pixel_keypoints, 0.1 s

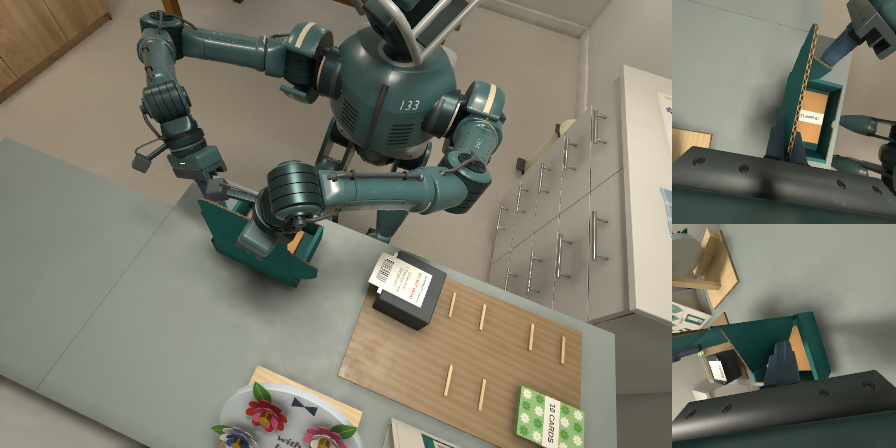R -237 -33 688, 24 84 49, -77 -14 62, 0. L -143 21 599, -45 29 85, 39 -79 47, 3. Base. Camera 741, 10 -47 -88

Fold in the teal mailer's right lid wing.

R373392506394483481386482485 L436486506420513502414525507 B500500500
